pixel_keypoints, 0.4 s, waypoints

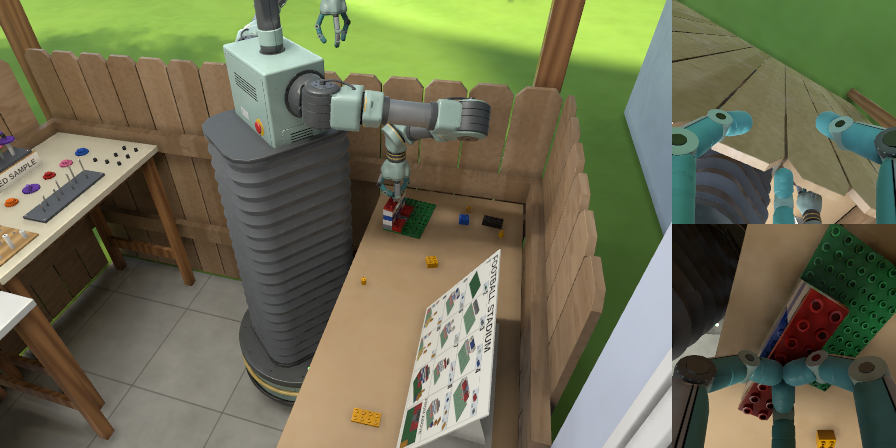R 194 -88 1532, 5 77 64, 90 25 -37, 1, tips 0 -9 132, 7 4 132, -7 4 132. L -5 -645 1621, 4 77 64, 74 -45 49, 60, tips 0 38 146, 33 -19 147, -33 -19 147. Base. Camera 1014, -5 -77 -64

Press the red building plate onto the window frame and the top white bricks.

R558419507552463508561466505t500500501i502501501m499502501 L496170500507219501488230498t500499500i500500499m500500500 B500500500
